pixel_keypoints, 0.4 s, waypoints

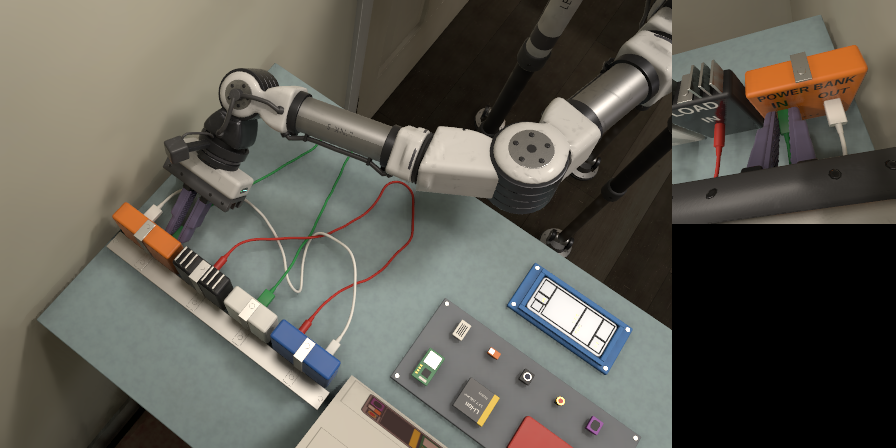R -223 8 936, -49 80 34, -81 -57 17, 12. Camera 944, 5 -35 -94

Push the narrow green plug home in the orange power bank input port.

R382403502358520499333492502
